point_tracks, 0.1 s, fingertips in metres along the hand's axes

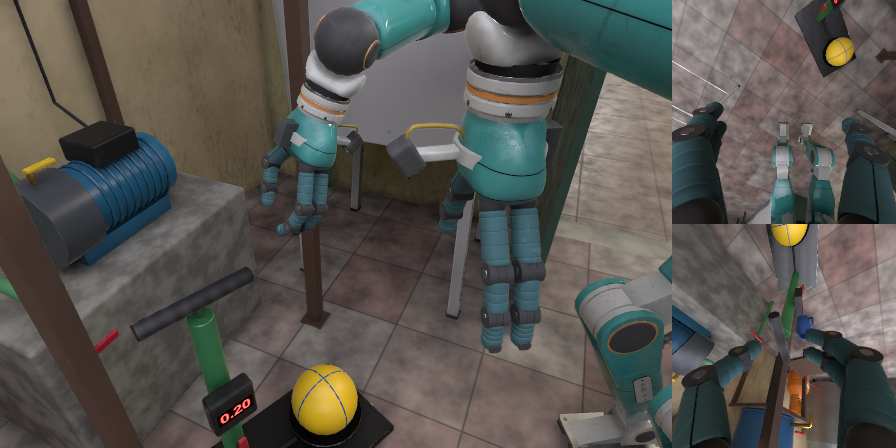R -76 -16 617, -38 80 47, 55 60 -59, 48, tips 0 -35 145, 12 31 146, -12 31 146. L 122 39 400, 2 82 57, -10 -57 82, 126, tips 0 75 145, 12 -74 147, -12 -74 147. Camera 1009, -2 -82 -57
0: (310.1, 132.2, 0.561)
1: (267.8, 196.9, 0.637)
2: (291.6, 226.0, 0.597)
3 thumb: (0.000, -0.035, 0.145)
4 index: (0.012, 0.031, 0.146)
5 middle: (-0.012, 0.031, 0.146)
10: (498.5, 141.7, 0.331)
11: (447.8, 220.2, 0.459)
12: (507.0, 329.8, 0.340)
13 thumb: (0.000, 0.075, 0.145)
14 index: (0.012, -0.074, 0.147)
15 middle: (-0.012, -0.074, 0.147)

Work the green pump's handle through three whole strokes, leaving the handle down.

0: (299.7, 161.4, 0.585)
1: (252.1, 220.1, 0.652)
2: (279.2, 251.2, 0.615)
4 index: (0.012, 0.034, 0.146)
5 middle: (-0.012, 0.034, 0.146)
10: (498.5, 141.4, 0.331)
11: (447.8, 220.1, 0.459)
12: (507.0, 329.6, 0.340)
